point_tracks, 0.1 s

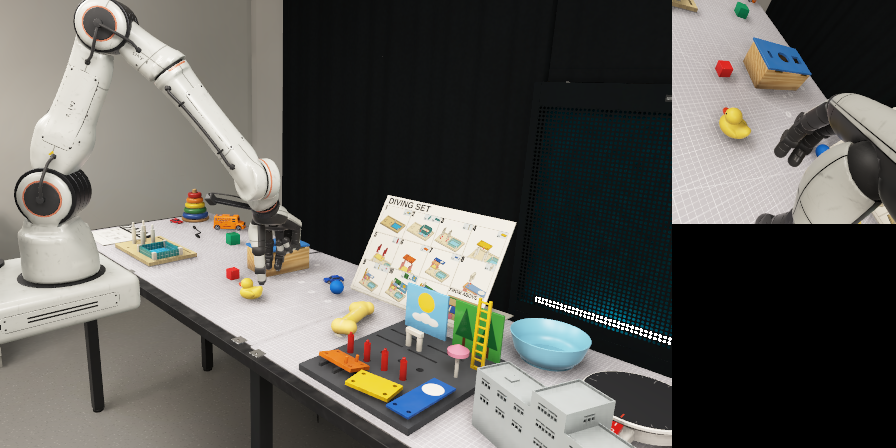R -170 113 1364, -3 96 29, 18 -28 94, 72, tips 21 19 177, 34 113 178, 9 113 178, -14 57 94, -30 55 84. Base. Camera 587, 3 -97 -25
0: (266.2, 222.3, 1.329)
1: (260.9, 275.1, 1.320)
2: (272.1, 262.0, 1.407)
3: (0.021, 0.019, 0.177)
4: (0.034, 0.113, 0.178)
5: (0.009, 0.113, 0.178)
6: (-0.014, 0.057, 0.094)
7: (-0.030, 0.055, 0.084)
base: (0.000, 0.000, 0.000)

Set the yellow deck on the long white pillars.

0: (278.4, 228.6, 1.288)
1: (272.2, 283.1, 1.279)
2: (285.2, 269.4, 1.365)
6: (-0.014, 0.058, 0.093)
